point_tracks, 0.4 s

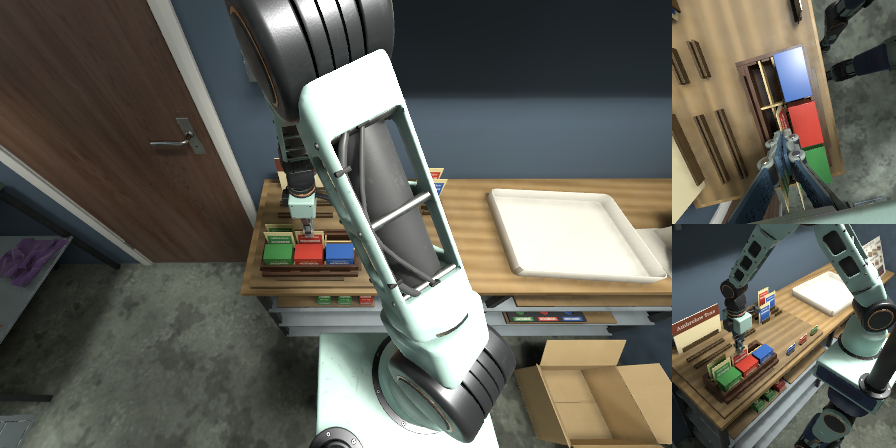R -80 20 759, 0 57 82, 0 82 -57, 0. Base. Head 0 55. Camera 1581, 0 -57 -82
0: (303.8, 203.9, 0.661)
1: (308.1, 226.9, 0.765)
2: (307.7, 232.7, 0.753)
base: (0.000, 0.000, 0.000)
head: (-0.001, 0.960)

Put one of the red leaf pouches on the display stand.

0: (304.1, 205.1, 0.665)
1: (308.4, 225.7, 0.774)
2: (307.7, 235.8, 0.753)
